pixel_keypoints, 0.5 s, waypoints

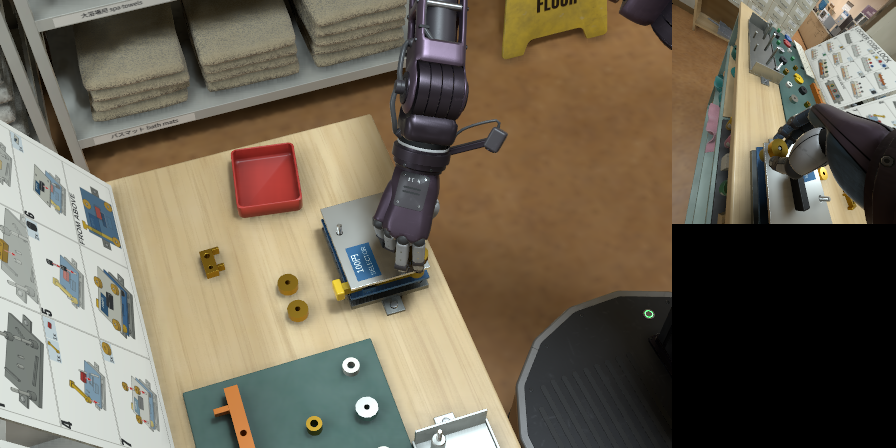R 94 35 1214, 3 59 81, -32 77 -55, 16, tips 12 23 104, 21 53 106, 5 51 105, -8 34 50, -18 33 45. Base. Camera 1923, -3 -58 -81

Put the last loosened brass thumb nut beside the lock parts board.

R577422473575509471572531477t503517495i497487496m500492496r499501497l500501498 B500500500
